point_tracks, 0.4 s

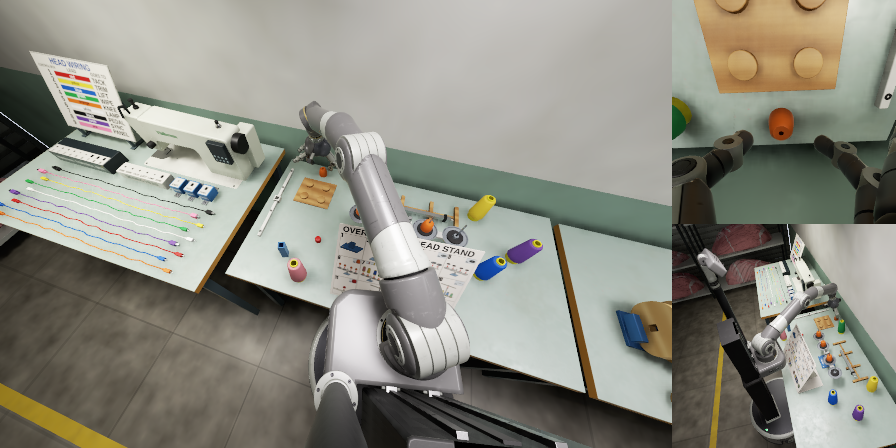R -71 -285 1065, 4 36 93, -93 -34 17, 71, tips 0 -48 176, 30 122 159, 0 46 178, -30 124 157. Base. Camera 1567, 0 -51 -86
0: (317.3, 145.9, 0.953)
1: (329.0, 166.0, 1.057)
2: (311.5, 160.4, 1.073)
3: (0.000, -0.048, 0.176)
4: (0.030, 0.122, 0.159)
5: (0.000, 0.046, 0.178)
6: (-0.030, 0.124, 0.157)
base: (0.000, 0.000, 0.000)

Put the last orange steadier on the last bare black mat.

0: (317.8, 146.6, 0.956)
1: (329.2, 166.3, 1.061)
2: (311.7, 160.6, 1.076)
4: (0.030, 0.126, 0.156)
5: (0.000, 0.045, 0.178)
